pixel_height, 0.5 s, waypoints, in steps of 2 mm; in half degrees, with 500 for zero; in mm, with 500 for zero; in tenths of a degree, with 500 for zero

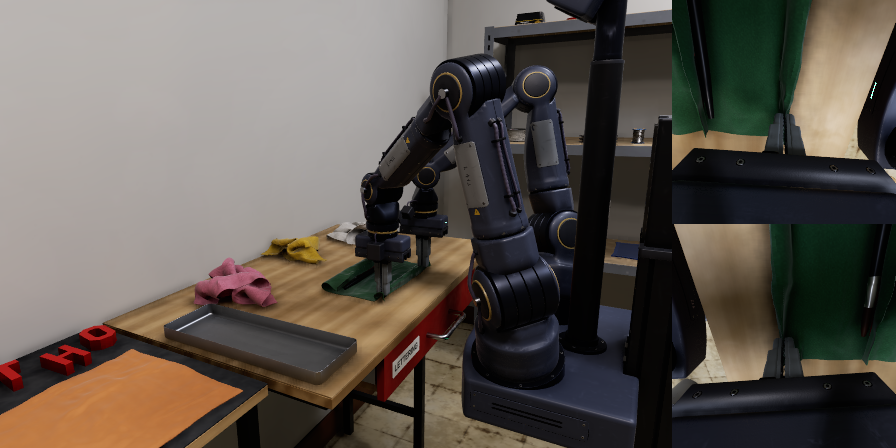R 209 398 1207, 0 100 0, -86 0 51, 2. L 91 398 1027, 1 100 0, 86 0 -51, 2. Base. Camera 1219, -1 24 97, 100 3 0

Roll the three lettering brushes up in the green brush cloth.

R424262409500500500516 L384290409500500500517 B500500500
